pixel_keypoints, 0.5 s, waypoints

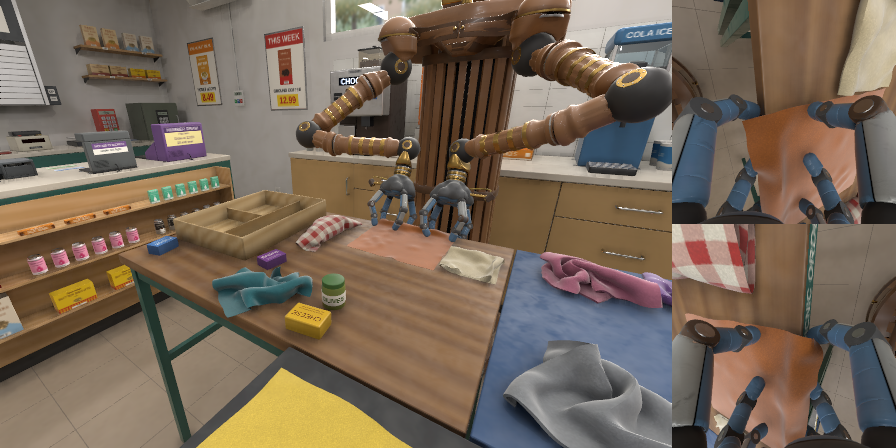R 188 4 1068, -25 97 -5, 94 26 23, 86, tips 0 -54 179, 52 0 179, 0 52 179, -52 0 178. L 341 38 970, -25 97 -5, 23 1 -97, 88, tips 0 54 178, 54 0 178, 0 -53 178, -53 0 178. Base. Camera 391, -2 -93 -36

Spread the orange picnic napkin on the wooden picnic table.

R559447485541493500563499496t500509499i488500498m500487497r512500498 L612456483614515506598509491t500493499i492500499m500507499r508500499 B500500500
